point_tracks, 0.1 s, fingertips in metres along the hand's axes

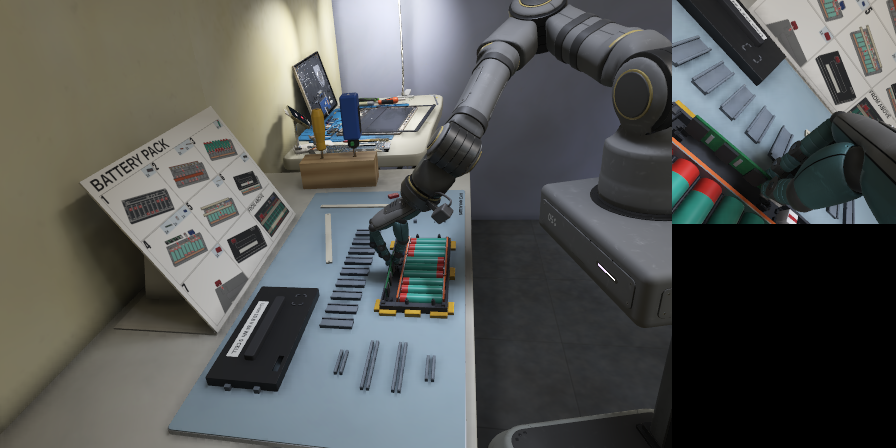R 95 57 834, 14 86 49, -95 -3 33, 0, tips 13 34 105, 18 44 106, 4 45 105. Base. Camera 481, -12 -89 -45
0: (384.2, 193.9, 0.775)
1: (396.8, 257.3, 0.830)
2: (385.1, 256.7, 0.837)
3 thumb: (0.013, 0.034, 0.105)
4 index: (0.018, 0.044, 0.106)
5 middle: (0.004, 0.045, 0.105)
base: (0.000, 0.000, 0.000)

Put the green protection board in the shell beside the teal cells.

0: (384.6, 195.7, 0.775)
1: (397.0, 258.5, 0.832)
2: (385.4, 258.0, 0.838)
3 thumb: (0.016, 0.042, 0.102)
4 index: (0.018, 0.039, 0.104)
5 middle: (0.004, 0.044, 0.104)
